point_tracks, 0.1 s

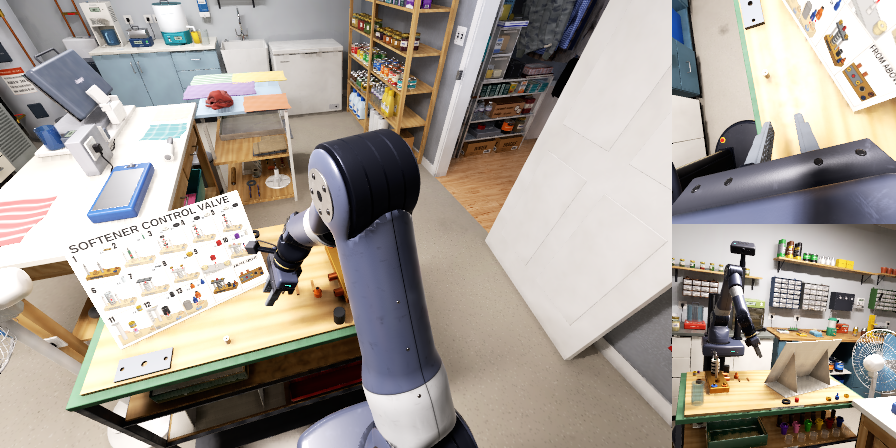R -172 183 721, -44 75 49, -32 -64 70, 32. Base. Camera 759, 0 -73 -68
0: (284.4, 262.1, 0.662)
1: (269.5, 302.5, 0.703)
2: (266.5, 286.1, 0.739)
base: (0.000, 0.000, 0.000)

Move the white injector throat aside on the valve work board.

0: (266.9, 275.4, 0.659)
1: (252.7, 315.2, 0.700)
2: (250.5, 298.0, 0.736)
